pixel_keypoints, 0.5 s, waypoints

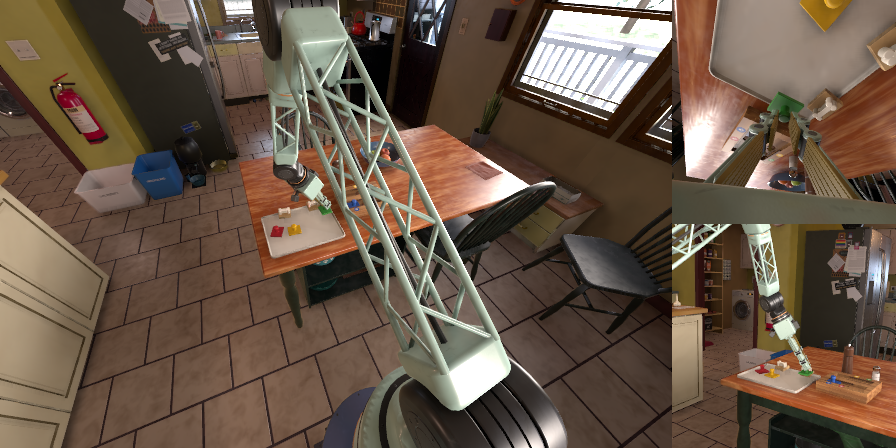R -54 -97 1145, 35 33 88, -73 -49 47, 22. Camera 838, 0 -70 -71

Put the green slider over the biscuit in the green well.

R486435485495455498489452487
